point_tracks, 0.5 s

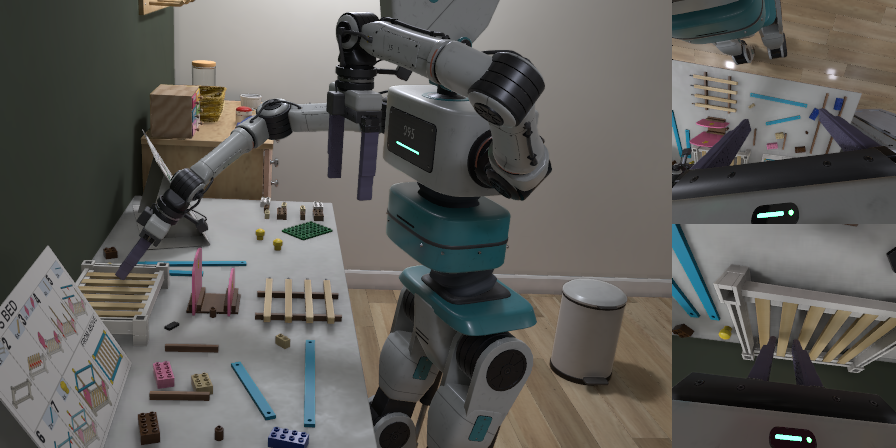R -495 107 1709, -62 75 22, 5 33 -94, 31. L 23 -75 1293, -6 94 33, 37 33 -87, 128. Base. Camera 772, 6 -94 -33
0: (152.1, 230.4, 1.682)
1: (125.7, 264.8, 1.732)
2: (121.0, 273.1, 1.685)
10: (352.3, 113.5, 1.254)
11: (364.8, 192.9, 1.229)
12: (332.7, 169.7, 1.358)
base: (0.000, 0.000, 0.000)

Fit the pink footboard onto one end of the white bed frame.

0: (173.1, 212.7, 1.654)
1: (153.1, 249.6, 1.716)
2: (144.0, 255.6, 1.672)
10: (352.4, 113.5, 1.254)
11: (364.8, 192.9, 1.229)
12: (332.7, 169.7, 1.358)
